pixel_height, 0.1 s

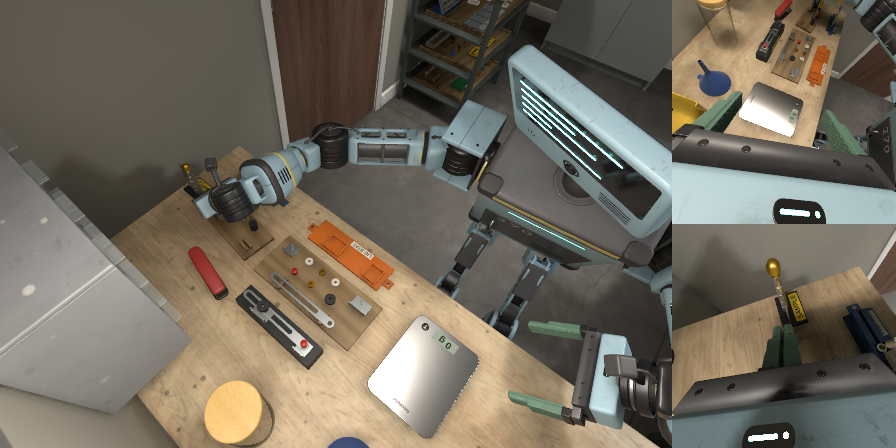R -332 808 616, -54 61 58, 74 0 68, 3. L 300 614 145, -67 64 37, 49 0 87, 110. Base. Camera 917, 0 84 54, 100 0 0

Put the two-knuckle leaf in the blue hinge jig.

R207192110500500500498 L527360303 B500500500
